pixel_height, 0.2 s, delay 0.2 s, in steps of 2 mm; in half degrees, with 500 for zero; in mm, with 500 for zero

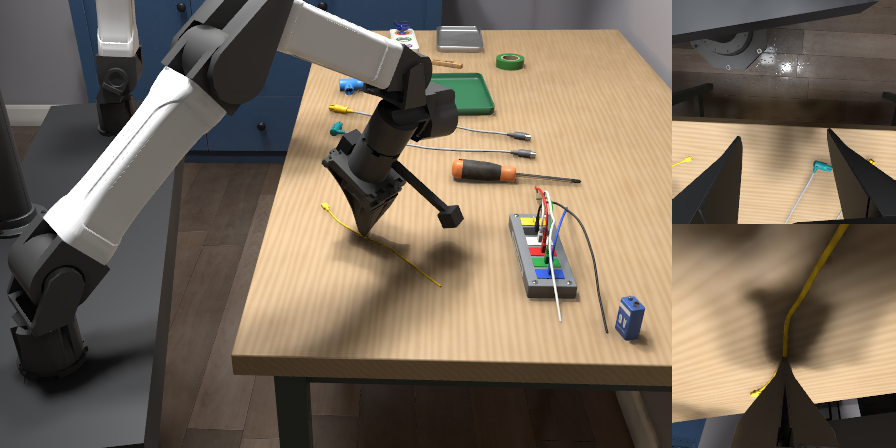R 28 553 912, -37 87 33, -67 0 -74, 0. L -160 377 1208, -11 99 0, -8 -1 100, 75. Camera 1369, -1 51 86, 100 2 0

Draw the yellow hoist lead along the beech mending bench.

R365227409500500500500 L243046496500500500500
